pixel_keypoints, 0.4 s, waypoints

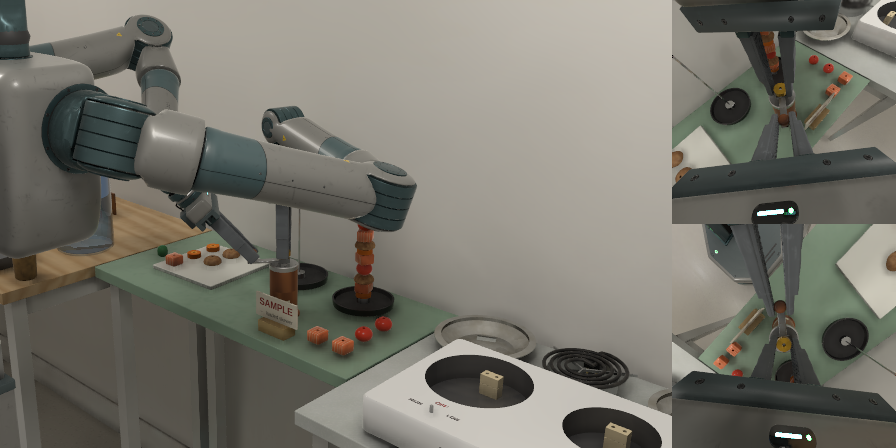R -107 53 1721, -2 95 32, 7 -32 94, 26. L -173 60 1711, 64 68 35, 17 32 -93, 19. Camera 746, 2 -95 -32

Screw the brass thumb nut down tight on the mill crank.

R447453500444539508451535492 L374482500414545505414540495
